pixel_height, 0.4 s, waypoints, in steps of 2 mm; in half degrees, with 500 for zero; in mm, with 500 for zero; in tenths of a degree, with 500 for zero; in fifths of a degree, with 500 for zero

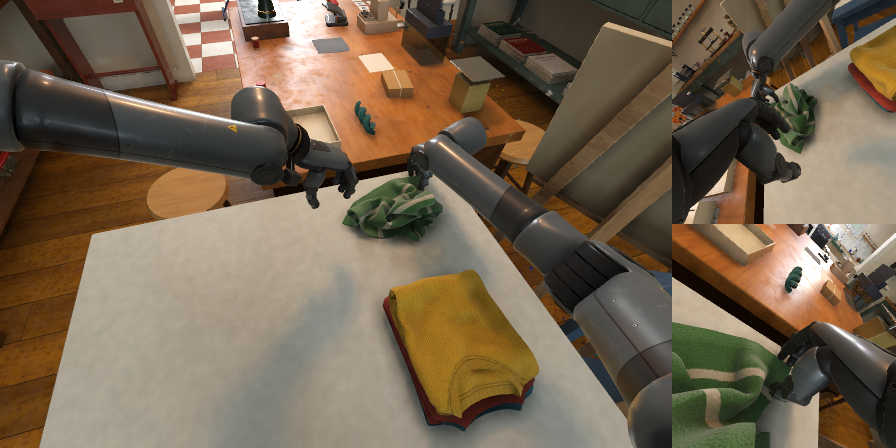R 222 586 617, 1 100 -2, -18 2 98, 37, tips 17 20 123, 26 74 125, 6 74 125, -15 74 121. L -11 452 425, 0 100 -1, -86 -1 -50, 50, tips 17 -13 124, 27 -80 124, 6 -80 124, -16 -80 121. Base. Head 0 52. Camera 1354, 0 79 62, 100 0 0

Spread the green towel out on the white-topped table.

R417179380500501500501t500501500i500500501m500500500r500500500 L329195451500500500500t500500500i500499501m500500500r500500500 E501500
